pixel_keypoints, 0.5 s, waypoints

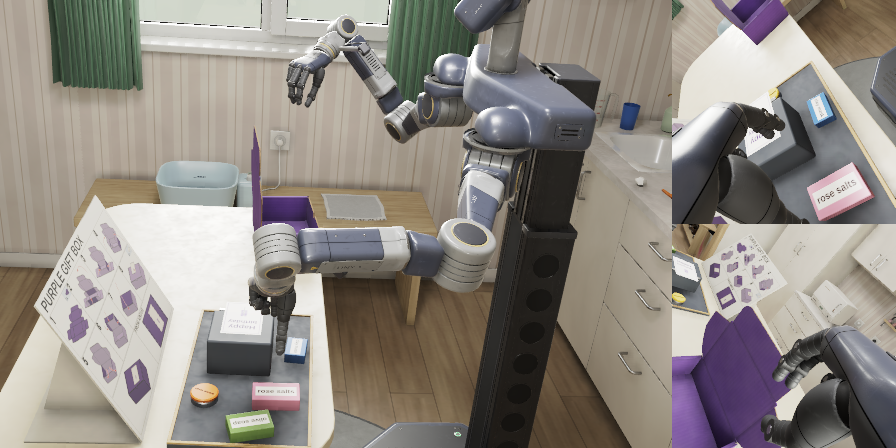R -86 -317 1991, -27 95 14, -53 -3 -85, 34, tips 15 22 124, 23 71 125, 6 72 125, -10 40 65, -21 39 59. L -97 180 1333, -7 90 43, 8 43 -90, 96, tips 15 12 123, 24 -106 124, 6 -106 125, -10 -40 66, -21 -39 59. Base. Camera 1747, 7 -90 -43

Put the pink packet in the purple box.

R478247500473317502459312499t500500500i500499500r500500500l500500499 L445604519443716525442670510t500486501i500515501m500514500r500501501l500500500 B500500500
